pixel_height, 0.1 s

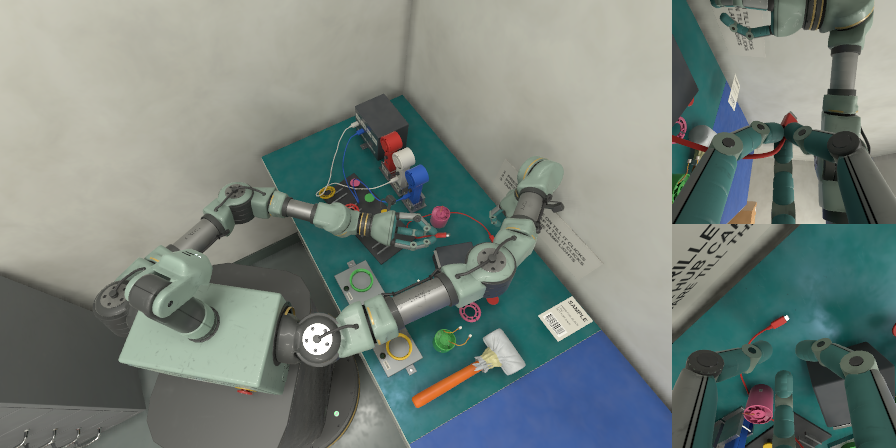R 409 989 497, -1 100 -1, -66 -1 -75, 27, tips 0 -21 146, 18 10 147, -19 11 147. L 168 866 412, 98 0 -22, 13 -82 55, 2, tips 0 9 146, 7 -5 146, -8 -5 147. Base. Camera 1116, -7 88 46, 100 8 0

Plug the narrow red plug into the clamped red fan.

R505224120500500500501t500500500i500500500m500500500 L430234250500500500498t500494497i493505496m510507494
